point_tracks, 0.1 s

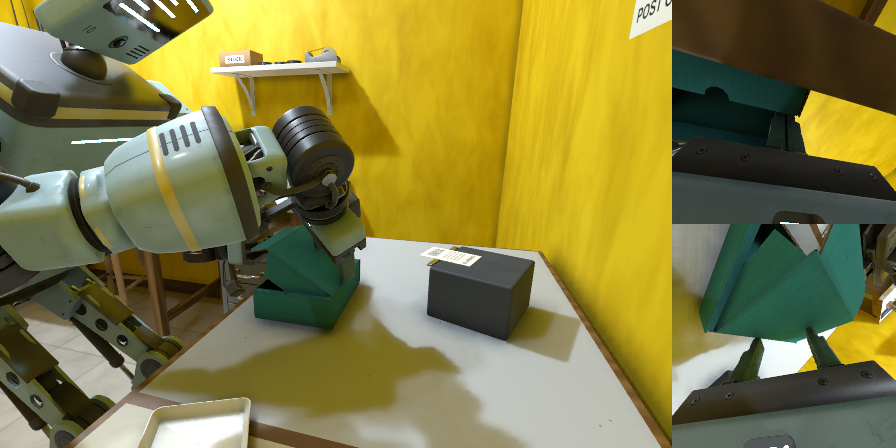R -4 48 550, 10 59 80, -56 -63 54, 60. L -52 37 646, 97 2 -26, 26 -19 95, 1. Base. Camera 1028, 0 -96 -26
0: (321.8, 204.5, 0.454)
1: (347.8, 275.0, 0.529)
2: (318.0, 238.2, 0.572)
10: (242.4, 242.0, 0.677)
11: (307.0, 243.0, 0.656)
12: (303.0, 245.9, 0.636)
base: (0.000, 0.000, 0.000)

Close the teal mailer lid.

0: (321.8, 206.8, 0.455)
1: (347.9, 276.9, 0.530)
2: (318.0, 240.0, 0.573)
10: (242.5, 242.0, 0.677)
11: (307.0, 243.0, 0.655)
12: (303.2, 245.8, 0.636)
